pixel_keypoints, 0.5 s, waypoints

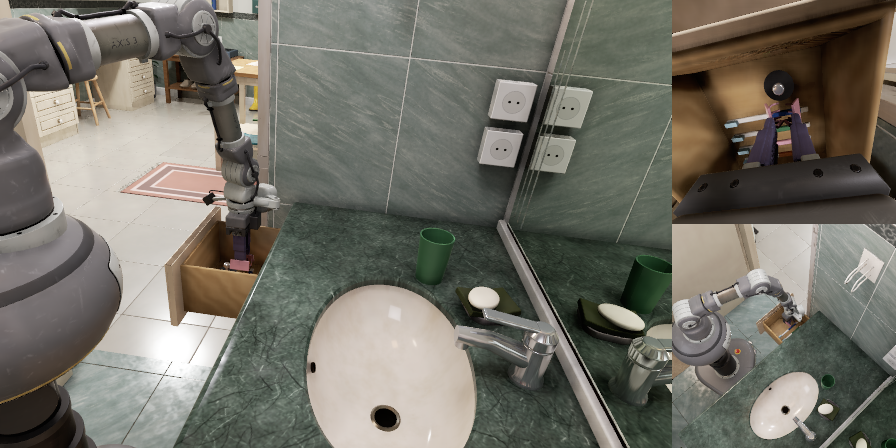R -240 72 1119, -8 89 45, 12 -44 89, 22. Camera 677, 9 -89 -45

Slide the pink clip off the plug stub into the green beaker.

R405380412413457422417447417
